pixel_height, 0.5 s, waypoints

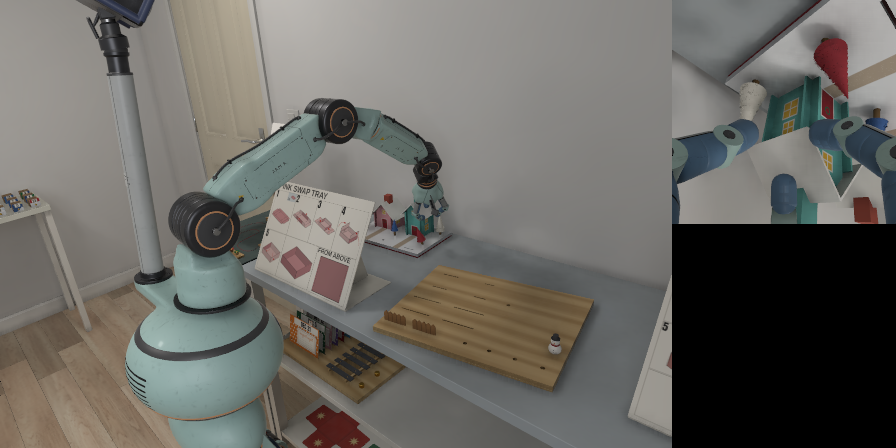R 240 574 1442, 10 84 53, -90 -16 41, 38, tips 0 -27 147, 23 13 147, -24 14 147. Base. Camera 701, -4 38 93, 99 10 0

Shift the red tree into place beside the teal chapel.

R416220101479485491501i500500500m500500500 B500500500
